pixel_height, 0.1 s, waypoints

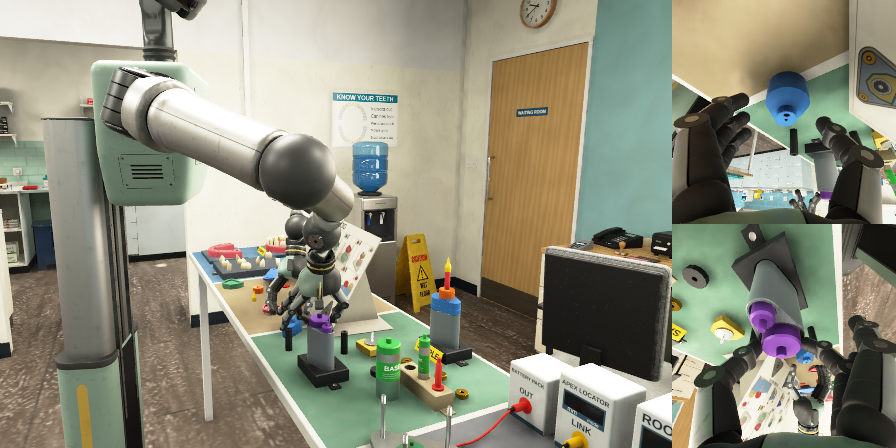R -39 393 1012, -5 92 39, -99 -1 -10, 42, tips 0 -34 145, 23 78 145, 0 26 146, -23 86 142. L -126 462 1257, -7 91 -41, 98 -1 -17, 77, tips 0 47 145, 23 -47 146, 0 -48 147, -23 -47 146. Base. Camera 525, 0 17 98, 100 0 0

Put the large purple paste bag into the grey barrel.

R317317130501500500499t500500500i500501500m500501500r500501500 L290313048500500500494t500497500i500503500m500503500r500503500 B500500500
